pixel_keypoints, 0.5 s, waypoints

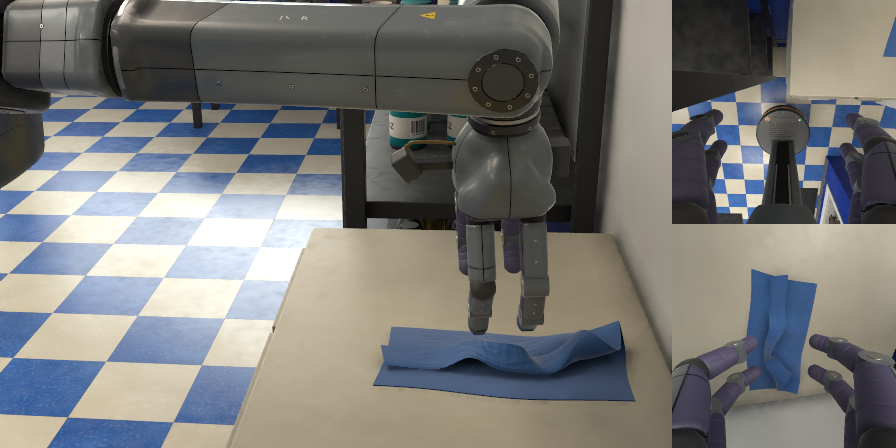R 152 59 853, 7 81 58, 1 -58 82, 64, tips 22 -42 176, 22 42 176, -22 42 176, -22 -42 176. L -49 -236 1166, 3 93 37, -12 37 -92, 151, tips 22 88 176, 22 -88 176, -22 -88 176, -22 88 176. Camera 479, -3 -93 -37

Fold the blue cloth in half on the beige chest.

R651383531670588509627536507t500500500i500500500m500500500r500499500 L458110500
